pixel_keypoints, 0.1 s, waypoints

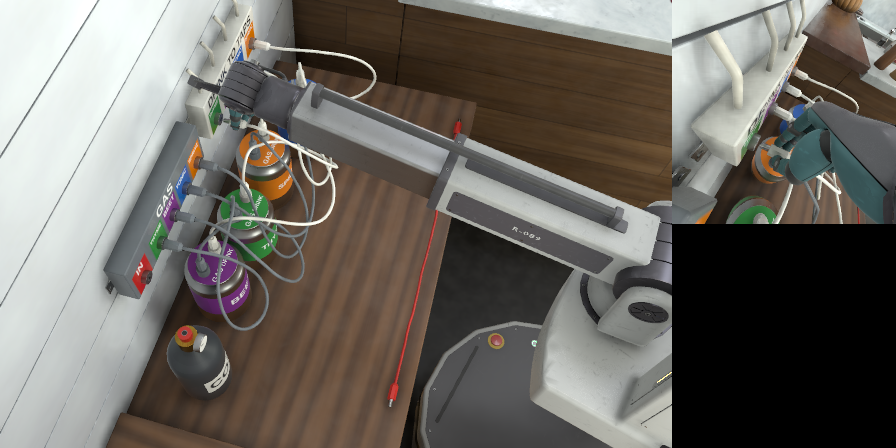R -192 -206 1365, -30 54 79, 29 -74 61, 11, tips 14 34 122, 23 60 122, 6 61 123, -8 29 64, -17 31 56. Base. Camera 2155, 0 -49 -87

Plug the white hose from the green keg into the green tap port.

R411279501398347503401338498t502514495i500496499m500489495r500500500l501500501 B500500500
